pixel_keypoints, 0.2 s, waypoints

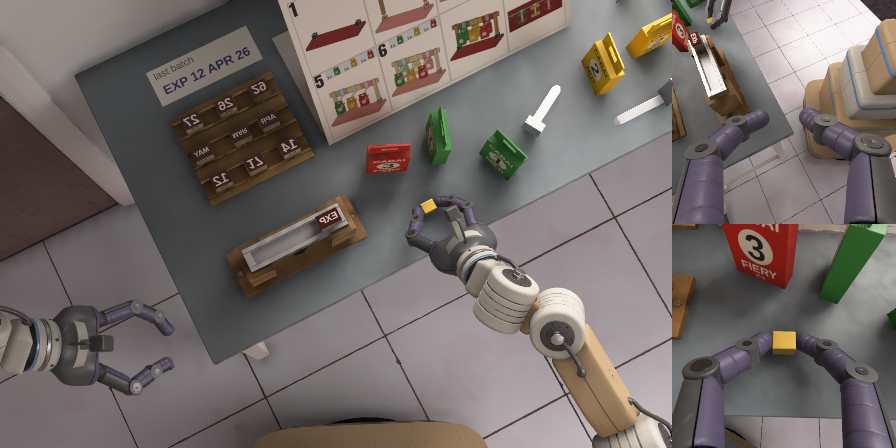R 138 -22 1383, -33 -50 80, 89 -45 8, 18, tips 0 -17 146, 0 17 147. L -215 152 1166, 74 10 66, 3 98 -18, 25, tips 0 21 146, 0 -21 147. Base. Camera 1377, 0 -18 -98

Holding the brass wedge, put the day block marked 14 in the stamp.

R628540500586481501599472499t500519492i500473486 L238679500327711500327650500t500500500i500500500
